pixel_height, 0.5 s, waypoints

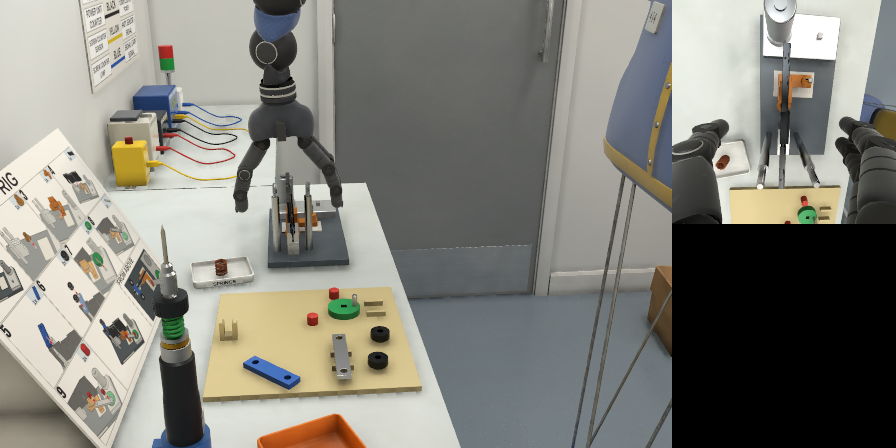R -87 419 1158, 6 100 8, 100 -6 5, 146, tips 0 -85 177, 15 83 179, -15 83 179. Camera 520, 0 38 93, 100 1 0

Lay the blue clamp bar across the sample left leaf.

R284228090497473502466t500515499i500477499m500479499
